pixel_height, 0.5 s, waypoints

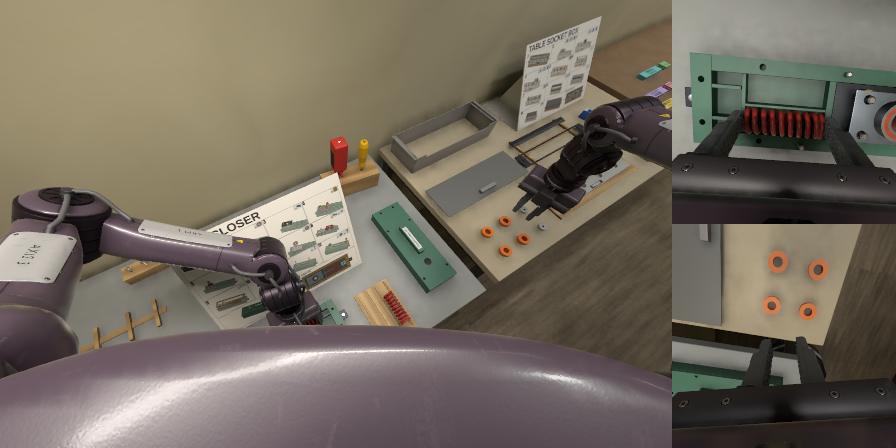R 489 589 374, 0 100 0, 71 1 -71, 26. L -87 728 108, 11 98 -18, -86 0 -50, 89. Base. Head 0 60. Camera 768, 0 87 50, 100 0 0

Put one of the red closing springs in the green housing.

R523210179 L301327040501499500515 B500500500 E500500
